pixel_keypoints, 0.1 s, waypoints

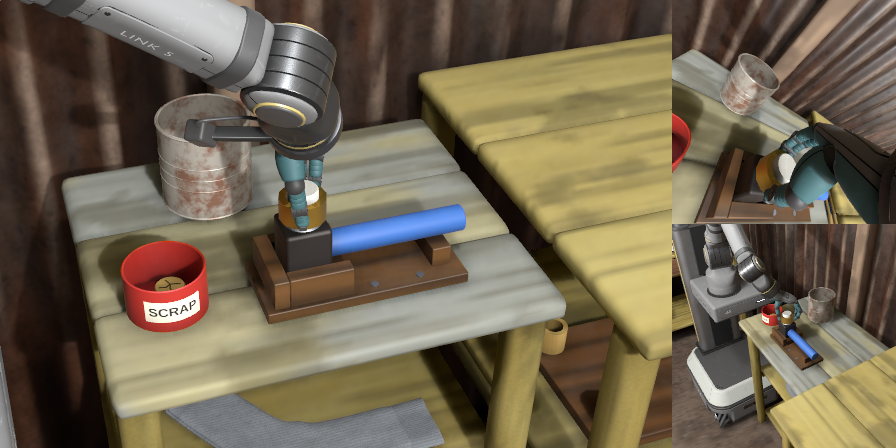R -31 -21 988, 0 81 58, 17 -57 80, 37, tips 8 13 104, 20 62 105, 7 63 105. Base. Camera 666, 1 -81 -59

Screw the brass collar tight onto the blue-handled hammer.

R463301500449483511481456490t510544480i497477493m497477490 B500500500
